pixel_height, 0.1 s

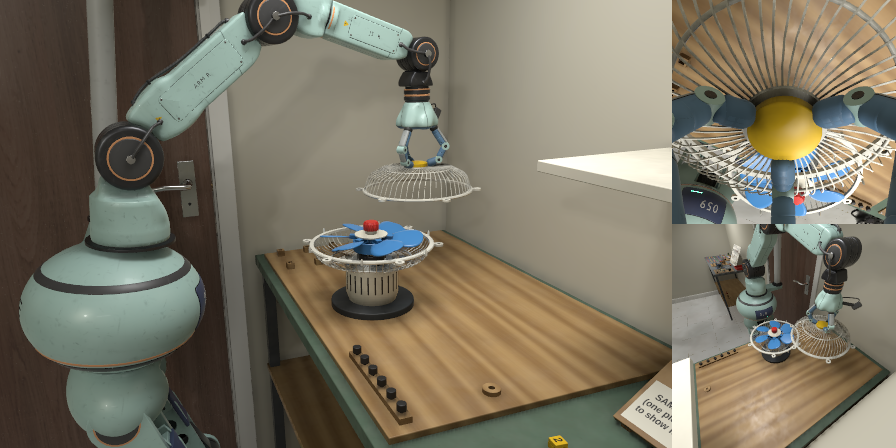R 182 223 1290, 0 100 0, 37 0 -93, 43, tips 0 -29 132, 26 14 132, -26 14 131. Base. Camera 494, -1 27 96, 100 3 0

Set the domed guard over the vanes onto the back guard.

R406169271500500501485t500515492i478489486m522488486 B500500500
